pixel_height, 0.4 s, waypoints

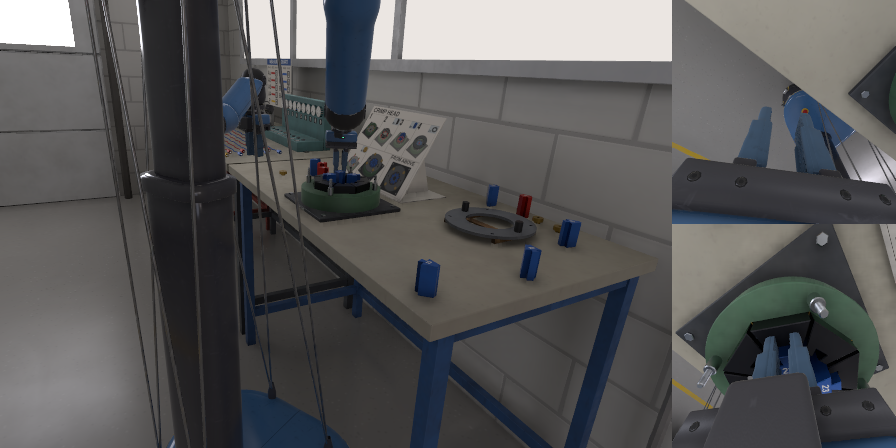R 24 308 1353, 0 100 0, 100 0 8, 14. L -254 271 1407, 0 100 0, 81 0 -58, 28. Base. Camera 402, 1 34 94, 100 -4 0

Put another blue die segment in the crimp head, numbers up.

R339169094500500500516 L254151131 B500500500
